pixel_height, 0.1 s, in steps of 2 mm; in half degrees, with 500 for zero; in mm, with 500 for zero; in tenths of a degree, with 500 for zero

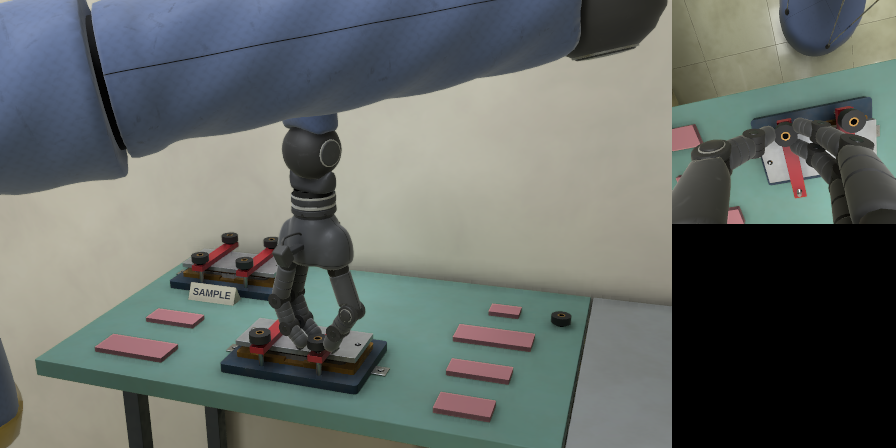R -36 499 1036, 1 100 0, -81 1 59, 19, tips 0 -22 176, 15 20 177, -15 19 178. Base. Camera 1376, -1 31 95, 100 2 0

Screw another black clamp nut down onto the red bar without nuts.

R316334438500547500485t500512496i500493498m500491497 B500500500
